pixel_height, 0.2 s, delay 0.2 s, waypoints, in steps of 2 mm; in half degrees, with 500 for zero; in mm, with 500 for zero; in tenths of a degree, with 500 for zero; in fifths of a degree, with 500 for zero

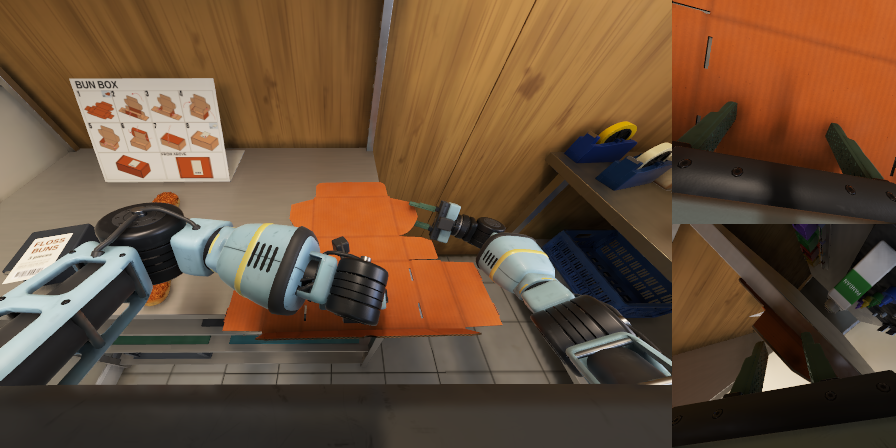R 224 493 459, -92 0 38, -22 82 -53, 40. L 27 477 191, 0 94 33, 100 0 1, 105. Base. Head 0 50. Camera 1314, 0 77 64, 100 0 0

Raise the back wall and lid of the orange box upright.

R400204420525490496500 L347297416499500500501 B500500500 E501500
